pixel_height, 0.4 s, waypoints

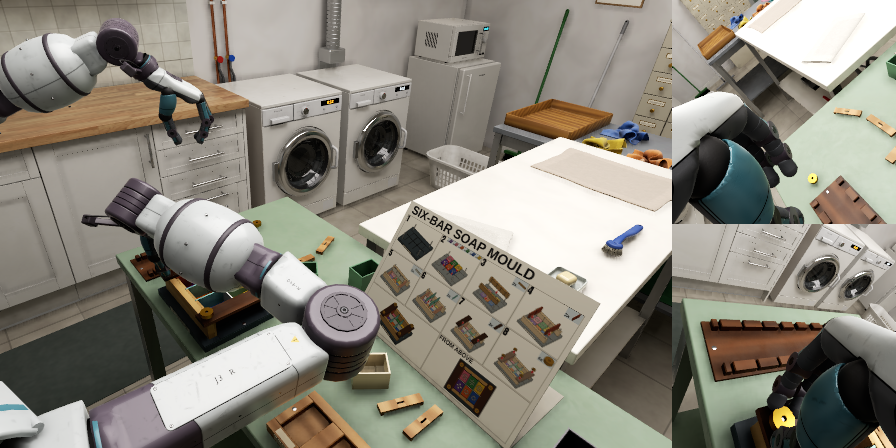R -368 637 843, 0 100 1, 4 -1 100, 15, tips 16 38 152, 34 71 155, 9 75 154. L -352 403 1068, 0 100 0, -88 0 -47, 31, tips 21 -32 153, 34 -83 155, 9 -83 154. Base. Camera 728, 2 52 86, 100 -4 0

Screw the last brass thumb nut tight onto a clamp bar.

R166264092500515499485t513526492i497487495m499486494 L188135325500500500499t500501500i500500500m500500500 B500500500
